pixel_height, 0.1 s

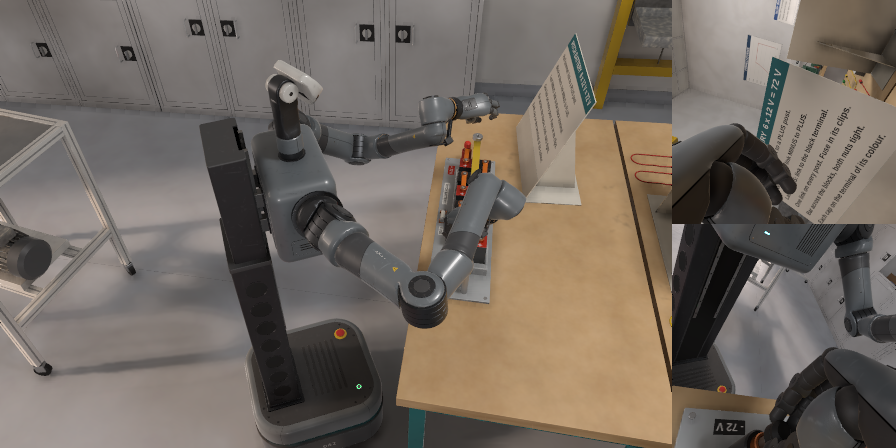R 244 1079 1051, 0 100 0, -73 0 69, 13, tips 17 28 123, 24 58 124, 6 56 124, -14 43 57. L 375 949 1443, 38 70 61, -89 45 4, 20, tips 17 -28 123, 25 -65 124, 6 -65 124, -13 -40 66. Base. Camera 1229, -5 68 73, 100 7 0

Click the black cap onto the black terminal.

R456242150500500500487t502517495i499490496m500493496r500500500 L483116279500500500499i500500500r500500500
